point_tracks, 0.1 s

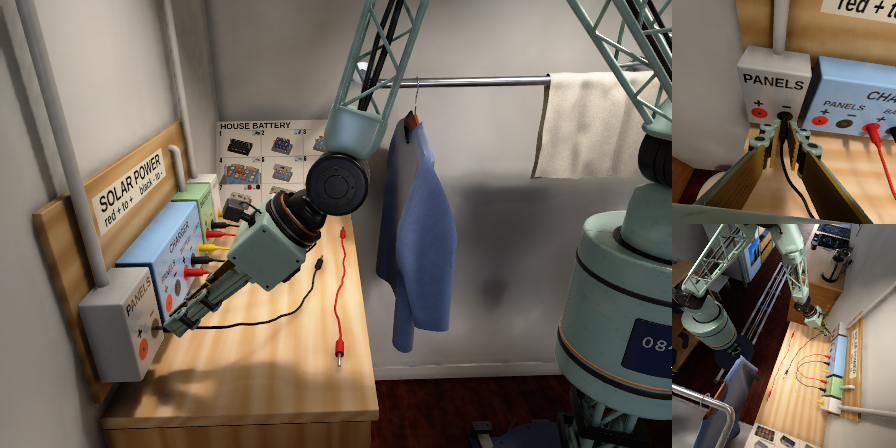R -244 149 700, -74 62 27, -1 -41 91, 14. Base. Camera 541, -2 -91 -41
0: (233.0, 271.9, 0.668)
1: (179.3, 322.9, 0.685)
2: (185.8, 309.9, 0.716)
base: (0.000, 0.000, 0.000)

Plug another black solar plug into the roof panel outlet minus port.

0: (225.8, 273.2, 0.669)
1: (172.5, 320.3, 0.691)
2: (176.5, 312.7, 0.710)
